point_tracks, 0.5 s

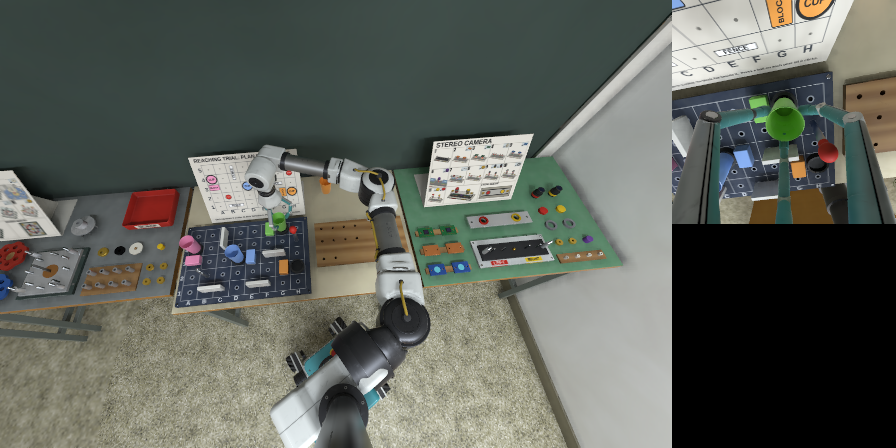R -235 -19 1049, -1 47 88, 83 50 -26, 47, tips 0 -29 199, 26 16 199, -27 16 199. Base. Head -36 62. Camera 1030, 0 -46 -89
0: (271.2, 202.7, 0.943)
1: (271.1, 214.4, 1.058)
2: (283.8, 222.5, 1.040)
3: (0.000, -0.029, 0.199)
4: (0.026, 0.016, 0.199)
5: (-0.027, 0.016, 0.199)
base: (0.000, 0.000, 0.000)
head: (-0.631, 1.084)

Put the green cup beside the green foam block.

0: (271.4, 202.7, 0.949)
1: (272.7, 215.3, 1.061)
2: (282.5, 221.5, 1.048)
3: (0.000, -0.018, 0.196)
4: (0.011, 0.006, 0.194)
5: (-0.013, 0.008, 0.195)
head: (-0.628, 1.084)
